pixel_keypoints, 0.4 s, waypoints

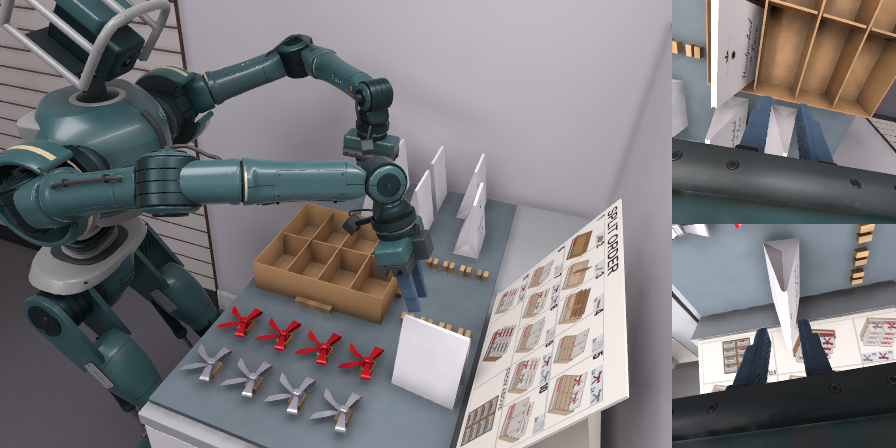R 130 118 867, 30 88 38, 38 -47 79, 30. L 72 -85 1192, -2 83 55, -92 -23 31, 26. Base. Camera 778, 1 -83 -55

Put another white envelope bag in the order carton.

R567526507581635507592608503 L535367500 B500500500
